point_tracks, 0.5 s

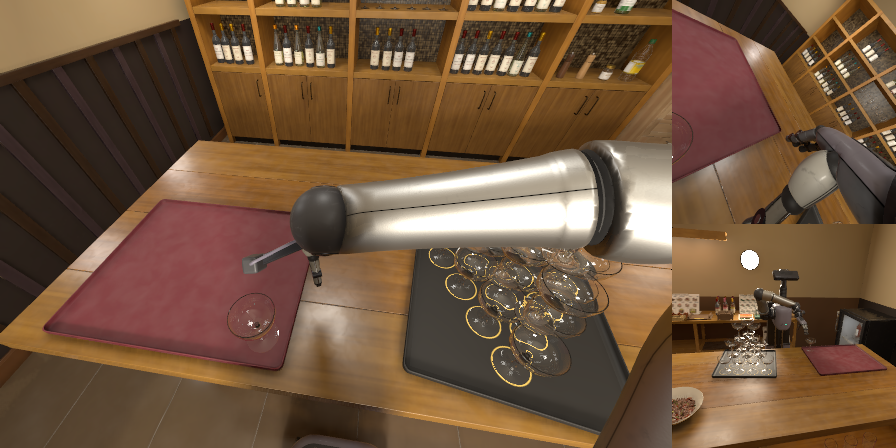R -40 50 451, 1 68 73, -20 -71 67, 81, tips 13 -19 99, 18 94 102, 3 98 101, -11 98 98. Base. Camera 1500, 0 -69 -72
0: (305.3, 200.4, 0.364)
1: (316.2, 276.4, 0.417)
2: (308.2, 230.7, 0.485)
3: (0.013, -0.019, 0.099)
4: (0.018, 0.094, 0.102)
5: (0.003, 0.098, 0.101)
6: (-0.011, 0.098, 0.098)
base: (0.000, 0.000, 0.000)

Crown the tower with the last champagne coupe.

0: (230.5, 259.8, 0.371)
1: (261.3, 323.0, 0.429)
2: (240.5, 278.8, 0.487)
4: (0.018, 0.098, 0.099)
5: (0.003, 0.097, 0.100)
base: (0.000, 0.000, -0.001)
